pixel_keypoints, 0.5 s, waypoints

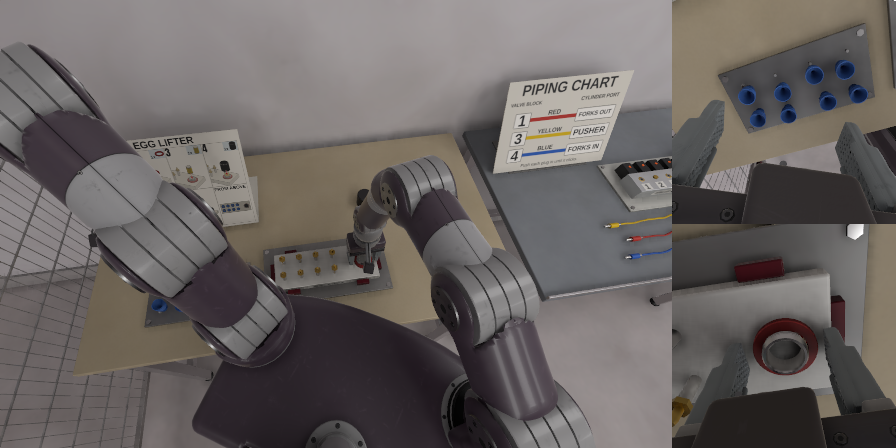R 79 96 914, 0 50 87, 98 -17 9, 64. L -409 19 719, 0 50 87, 93 31 -18, 94. Base. Camera 893, 0 -49 -87

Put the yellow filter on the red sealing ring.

R534510458516544463545537463 B500500500
